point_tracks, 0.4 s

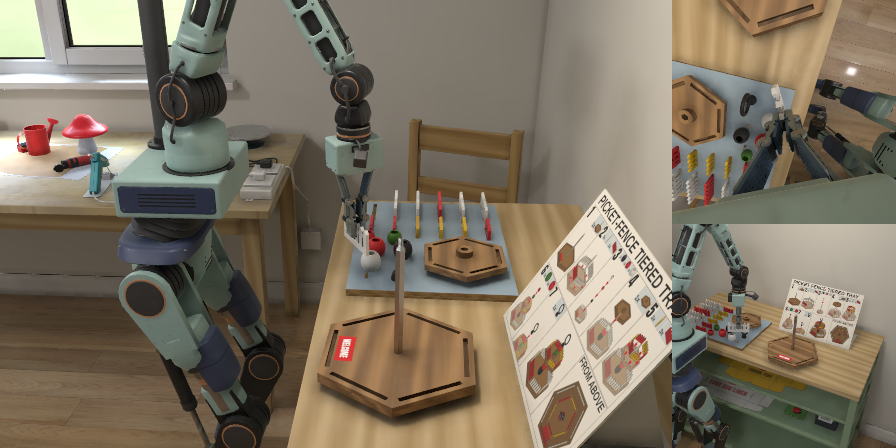R 39 3 1356, 4 91 41, -92 19 -33, 6. Base. Camera 701, -2 -91 -41
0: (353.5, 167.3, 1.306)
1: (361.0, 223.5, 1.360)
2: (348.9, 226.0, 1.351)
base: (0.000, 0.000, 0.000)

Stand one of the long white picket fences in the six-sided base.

0: (346.2, 186.6, 1.212)
1: (352.9, 246.6, 1.265)
2: (343.6, 249.3, 1.256)
base: (0.000, 0.000, -0.001)
